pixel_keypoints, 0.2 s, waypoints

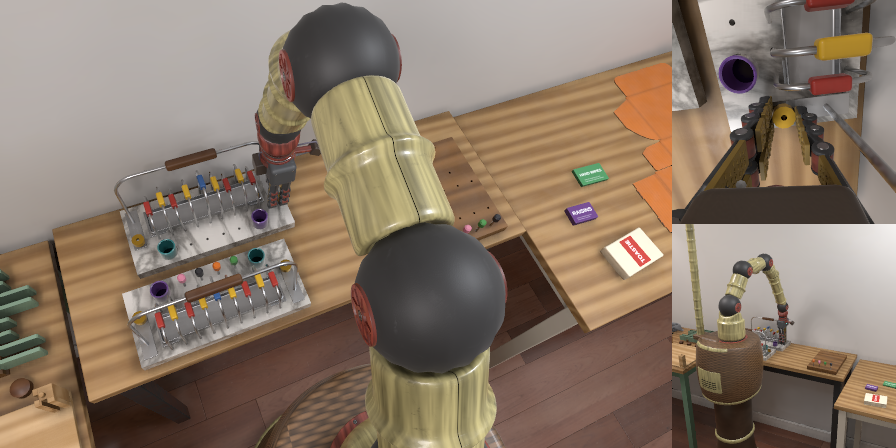R -136 -68 1115, -14 41 90, -33 -88 34, 24. Base. Camera 1005, 10 -45 -89

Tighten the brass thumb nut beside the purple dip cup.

R440413500437469496441438503 B500500500
